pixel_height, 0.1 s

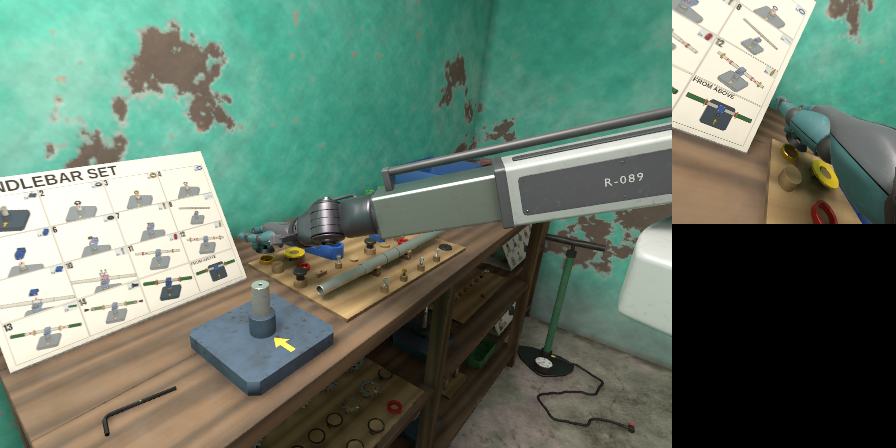R -153 400 803, -37 91 18, -51 -36 78, 0, tips 64 95 79, 24 89 110, 4 93 116, -14 87 111, -33 76 97. Base. Camera 433, 1 36 93, 100 -2 0

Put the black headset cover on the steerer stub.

R264260033500500500500t501500500i500500500m504505501r497495499l500500500
